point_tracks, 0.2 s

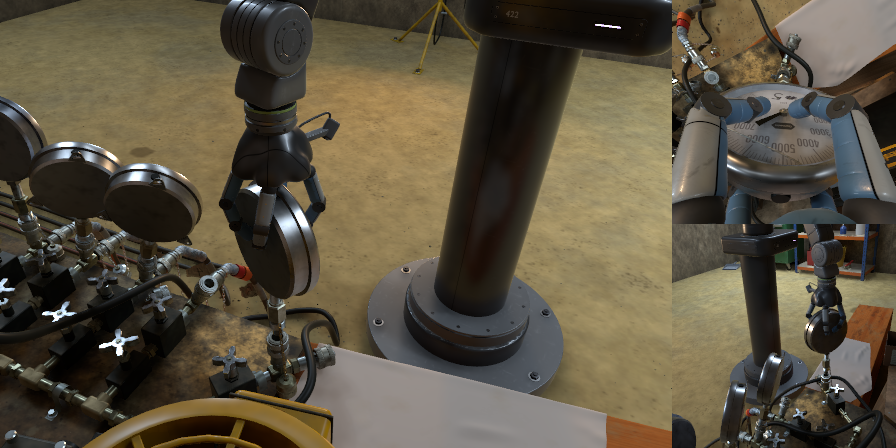R -79 6 684, -3 81 59, -3 59 -81, 43, tips 0 -30 145, 22 -4 142, -18 29 143, -36 7 145. Camera 993, 2 -81 -59
0: (271.7, 146.3, 0.613)
1: (278.6, 213.7, 0.709)
2: (272.7, 242.1, 0.658)
3: (0.000, -0.030, 0.145)
4: (0.022, -0.004, 0.142)
5: (-0.018, 0.029, 0.143)
6: (-0.036, 0.007, 0.145)

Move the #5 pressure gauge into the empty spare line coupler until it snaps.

0: (271.6, 149.6, 0.615)
1: (277.6, 219.7, 0.705)
2: (273.2, 241.3, 0.666)
3: (0.001, -0.010, 0.135)
4: (-0.005, 0.018, 0.122)
5: (-0.001, -0.002, 0.128)
6: (0.004, -0.019, 0.121)
